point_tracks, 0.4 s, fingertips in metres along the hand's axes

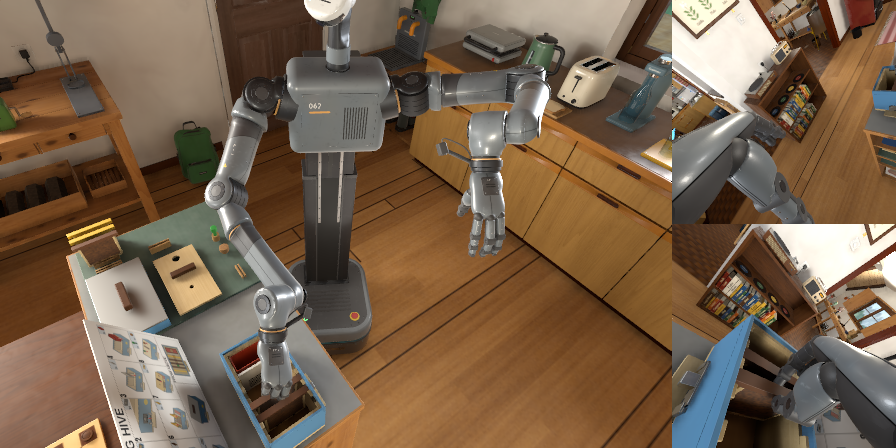R -142 392 938, -24 78 57, 28 62 -73, 3, tips 16 33 123, 25 59 125, 6 45 64, -14 43 56. L 298 15 888, -3 69 73, -9 -73 68, 96, tips 17 13 122, 29 -106 123, 6 -107 125, -18 -107 121. Base. Camera 1088, 3 -69 -73
0: (283.1, 359.4, 0.869)
1: (273.8, 384.7, 0.946)
2: (275.5, 393.6, 0.930)
3 thumb: (0.016, 0.033, 0.123)
4 index: (0.025, 0.059, 0.125)
5 middle: (0.006, 0.045, 0.064)
6 ring: (-0.014, 0.043, 0.056)
10: (485.2, 189.4, 0.800)
11: (460.5, 211.3, 0.927)
12: (477.3, 249.7, 0.848)
13 thumb: (0.017, 0.013, 0.122)
14 index: (0.029, -0.106, 0.123)
15 middle: (0.006, -0.107, 0.125)
16 ring: (-0.018, -0.107, 0.121)
base: (0.000, 0.000, 0.000)

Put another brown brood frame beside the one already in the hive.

0: (283.5, 360.9, 0.872)
1: (274.2, 386.1, 0.949)
2: (275.7, 394.0, 0.935)
3 thumb: (0.018, 0.042, 0.121)
4 index: (0.024, 0.051, 0.122)
6 ring: (-0.013, 0.043, 0.056)
10: (485.1, 189.5, 0.800)
11: (460.5, 211.4, 0.927)
12: (477.2, 249.8, 0.848)
